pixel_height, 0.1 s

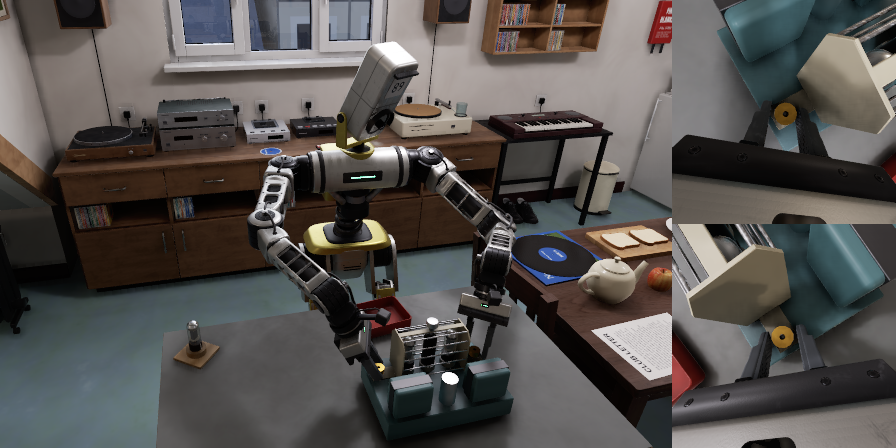R 100 779 807, 49 87 -5, -10 0 -99, 32. L 330 781 869, -21 87 -45, -90 0 43, 32. Base. Camera 856, 1 47 88, 100 -1 0

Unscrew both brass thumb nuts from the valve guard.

R376366077500532499506 L475349076500532500506 B500500500
